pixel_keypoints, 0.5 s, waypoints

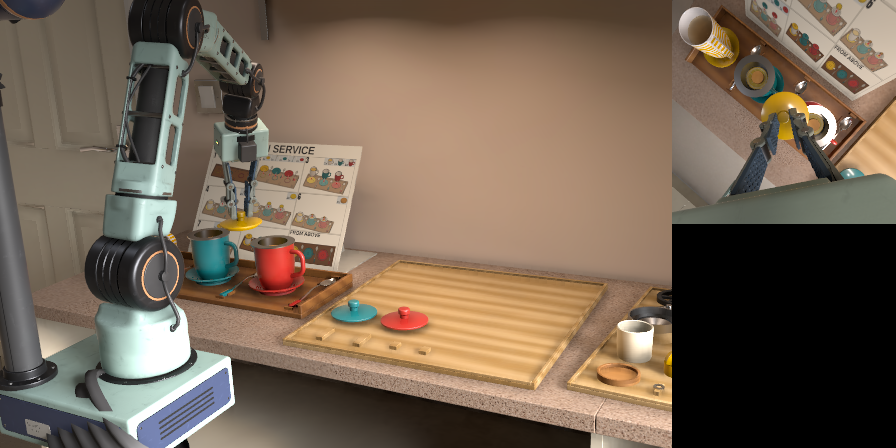R -195 -35 1750, -6 85 52, 92 -15 36, 20. Base. Camera 1411, -6 -96 -27

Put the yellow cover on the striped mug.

R335377562329453561344450559 B500500500
